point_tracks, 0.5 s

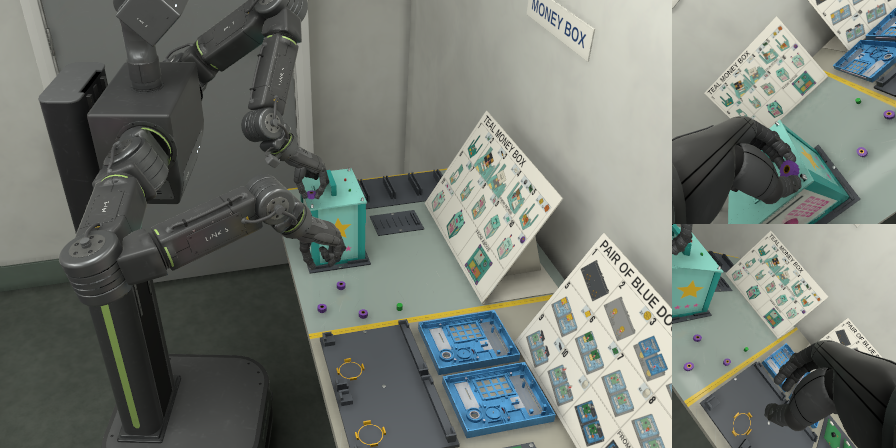R -28 70 1347, 2 81 58, 90 -27 35, 22, tips 13 21 105, 20 56 105, 5 56 105, -8 34 55, -18 33 50. L -56 -70 1627, 1 82 57, -98 13 -17, 13, tips 13 -26 104, 20 -51 105, 5 -52 105, -8 -36 47, -18 -35 42. Base. Camera 1092, -2 -82 -58
0: (318.3, 207.2, 1.277)
1: (309.9, 263.6, 1.339)
2: (330.4, 257.2, 1.354)
3: (0.013, 0.021, 0.105)
4: (0.020, 0.056, 0.105)
5: (0.005, 0.056, 0.105)
6: (-0.008, 0.034, 0.055)
7: (-0.018, 0.033, 0.050)
10: (308.7, 145.2, 1.558)
11: (303.1, 193.1, 1.624)
12: (317.5, 191.3, 1.629)
13: (0.013, -0.026, 0.104)
14: (0.020, -0.051, 0.105)
15: (0.005, -0.052, 0.105)
16: (-0.008, -0.036, 0.047)
17: (-0.018, -0.035, 0.042)
base: (0.000, 0.000, 0.000)

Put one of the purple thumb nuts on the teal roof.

0: (318.3, 207.2, 1.277)
1: (309.9, 263.6, 1.340)
2: (330.4, 257.1, 1.354)
5: (0.005, 0.057, 0.105)
6: (-0.008, 0.033, 0.055)
10: (309.2, 147.5, 1.562)
11: (306.4, 194.8, 1.629)
12: (315.1, 193.7, 1.632)
13: (0.015, -0.040, 0.100)
14: (0.019, -0.044, 0.103)
15: (0.005, -0.046, 0.102)
